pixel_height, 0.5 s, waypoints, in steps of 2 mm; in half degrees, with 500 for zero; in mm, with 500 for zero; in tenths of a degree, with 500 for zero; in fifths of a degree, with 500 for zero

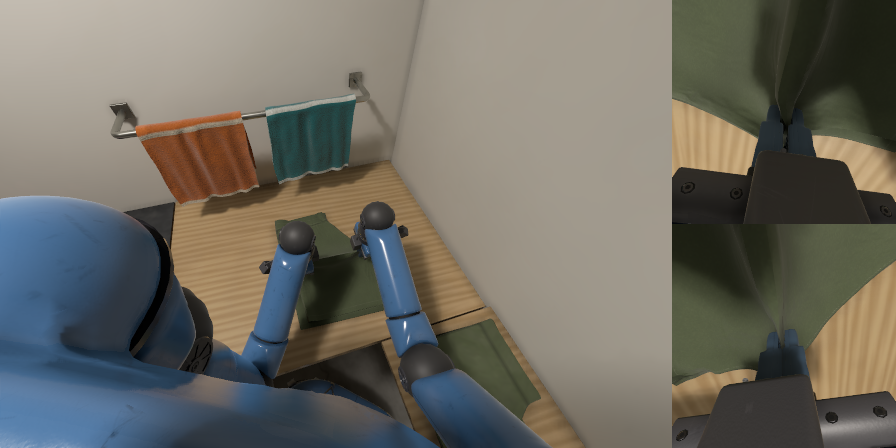R 81 686 430, -6 98 20, -29 -21 93, 4. L -98 687 374, -7 98 20, 28 21 -93, 8. Base. Head 25 52. Camera 1405, 0 79 62, 100 0 0

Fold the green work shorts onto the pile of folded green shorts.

R361253351490500497496 L302270349493500498497 E500500
